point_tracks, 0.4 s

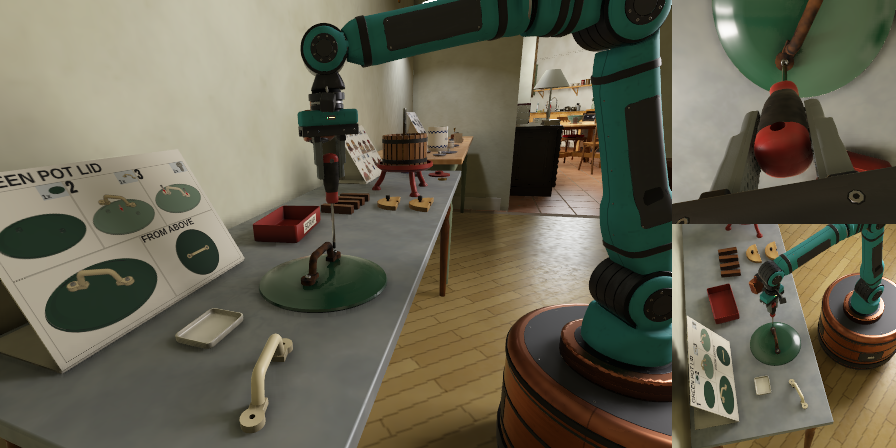R -11 -105 733, 5 96 29, -96 12 -24, 31. Camera 319, -5 -96 -28
0: (326.3, 109.5, 0.699)
1: (341.7, 170.1, 0.739)
2: (317.4, 172.4, 0.727)

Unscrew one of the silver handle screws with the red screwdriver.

0: (325.9, 114.4, 0.701)
1: (339.2, 175.5, 0.731)
2: (319.5, 175.8, 0.741)
